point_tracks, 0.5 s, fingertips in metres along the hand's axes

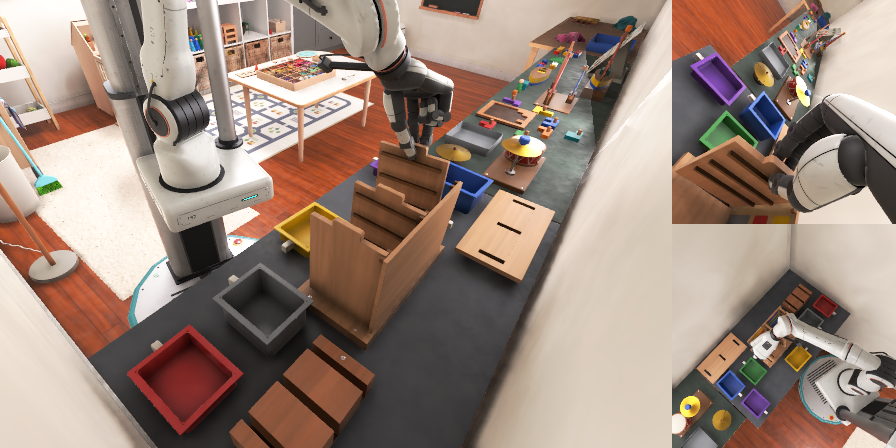R 167 -162 747, 22 83 51, 61 -52 60, 6, tips 21 52 176, 33 79 178, 9 80 178, -14 61 79, -31 60 72. Base. Camera 632, 6 -75 -66
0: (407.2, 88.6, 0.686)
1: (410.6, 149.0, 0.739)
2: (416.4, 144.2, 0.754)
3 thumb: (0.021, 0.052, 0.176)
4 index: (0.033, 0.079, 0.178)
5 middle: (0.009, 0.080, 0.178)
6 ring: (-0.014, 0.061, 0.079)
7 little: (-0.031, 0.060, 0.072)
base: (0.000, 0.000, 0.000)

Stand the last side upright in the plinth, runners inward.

0: (411.9, 92.2, 0.688)
1: (415.5, 151.7, 0.742)
2: (420.0, 148.0, 0.754)
3 thumb: (0.025, 0.081, 0.165)
4 index: (0.030, 0.063, 0.171)
5 middle: (0.008, 0.069, 0.172)
6 ring: (-0.014, 0.062, 0.079)
7 little: (-0.031, 0.060, 0.073)
